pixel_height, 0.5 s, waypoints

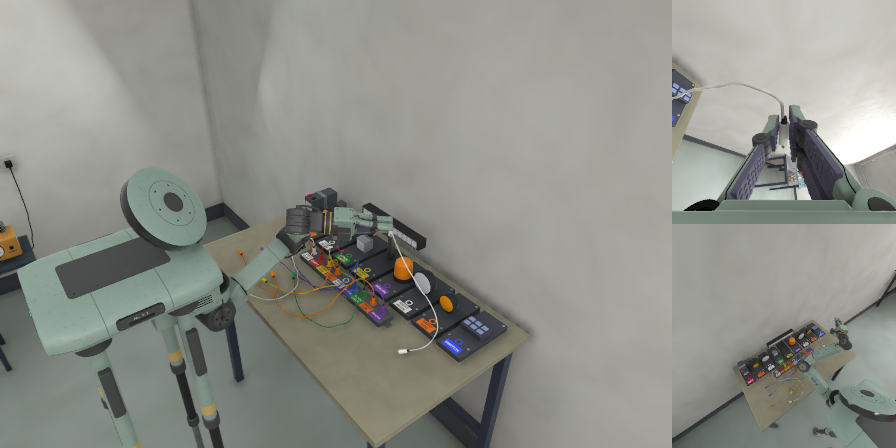R 128 784 1188, 100 8 0, 8 -96 -27, 12. Base. Camera 1301, -1 55 84, 100 1 0

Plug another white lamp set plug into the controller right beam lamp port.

R342246382530481539488 B500500500
